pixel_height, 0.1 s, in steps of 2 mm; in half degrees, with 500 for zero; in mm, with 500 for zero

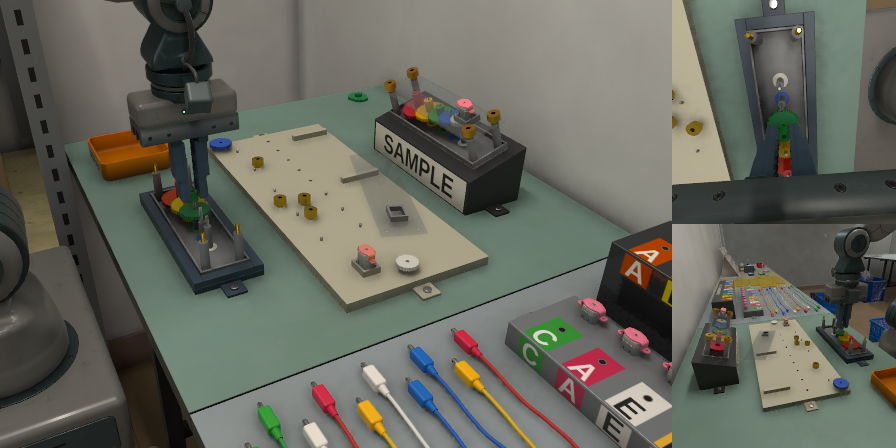R -165 387 699, 0 100 0, -88 0 -48, 10. Camera 1275, 1 53 85, 100 -1 0

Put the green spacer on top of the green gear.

R192192440500500500490
